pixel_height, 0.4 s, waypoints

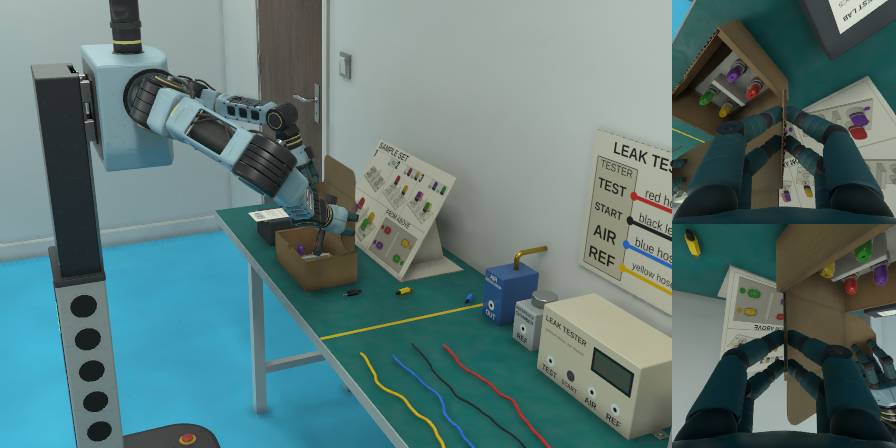R 28 657 1697, 42 46 78, -88 0 47, 0, tips 19 -4 131, 19 8 131, -19 8 130, -19 -5 130. L -68 655 1937, 33 94 -8, 24 0 97, 0, tips 19 6 130, 19 -6 130, -19 -7 130, -19 5 130. Base. Camera 831, 0 36 93, 100 -1 0

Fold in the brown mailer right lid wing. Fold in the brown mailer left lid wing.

R340223174500532500500t500526482i500464473m500464472r500531476 L308193176500467500500t500475484i500533475m500536473r500468475 B500500500
